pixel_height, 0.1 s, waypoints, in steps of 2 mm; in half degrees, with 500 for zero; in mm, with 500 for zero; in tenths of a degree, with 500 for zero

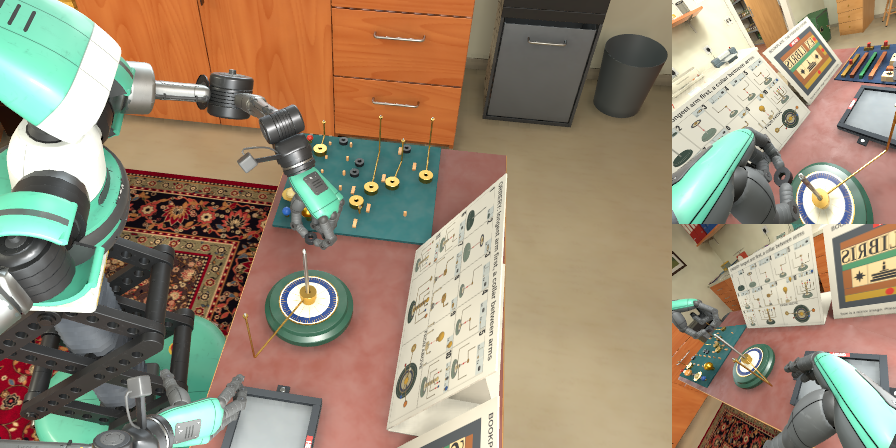R -233 946 519, -15 48 87, 96 27 1, 96, tips 15 -12 123, 21 106 124, 4 106 125, -13 107 122, -28 104 102. L -64 919 782, -13 98 -16, -76 1 65, 8, tips 17 -30 106, 18 -63 108, 6 -44 66, -10 -42 59, -21 -41 53. Base. Camera 1869, -2 74 67, 100 2 0

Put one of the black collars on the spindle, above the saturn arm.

R202379461t500500500i500500500r500500500 L306245474500499500497t500499499i500503498m500501502r500500500l500500500 B500500500
